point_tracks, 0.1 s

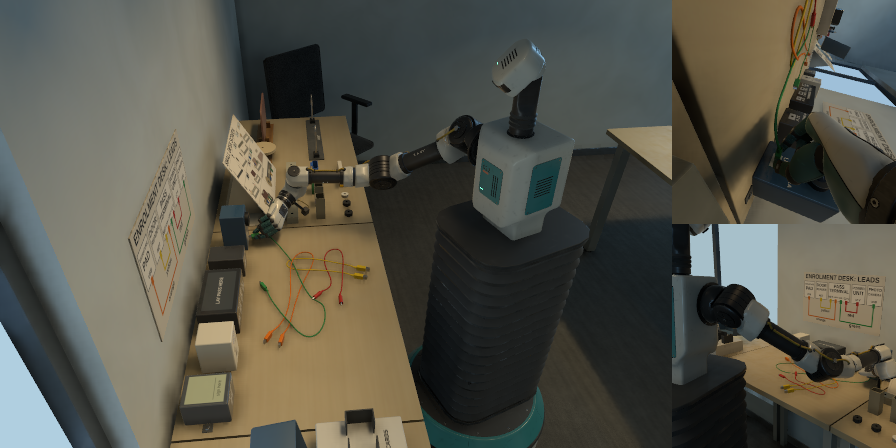R -274 35 1716, -84 53 11, 25 55 -80, 4, tips 15 33 124, 16 60 126, 6 45 65, -10 42 58, -21 41 52. Base. Camera 1048, -1 -82 -58
0: (284.8, 214.6, 1.703)
1: (255.7, 231.0, 1.725)
2: (256.5, 235.0, 1.706)
3: (0.015, 0.033, 0.124)
4: (0.016, 0.060, 0.126)
5: (0.006, 0.045, 0.065)
6: (-0.010, 0.042, 0.058)
7: (-0.021, 0.041, 0.052)
base: (0.000, 0.000, 0.000)

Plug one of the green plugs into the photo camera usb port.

0: (284.0, 214.7, 1.703)
1: (255.0, 231.5, 1.724)
2: (255.7, 234.8, 1.708)
3: (0.015, 0.043, 0.121)
4: (0.017, 0.051, 0.123)
5: (0.006, 0.045, 0.064)
6: (-0.011, 0.043, 0.057)
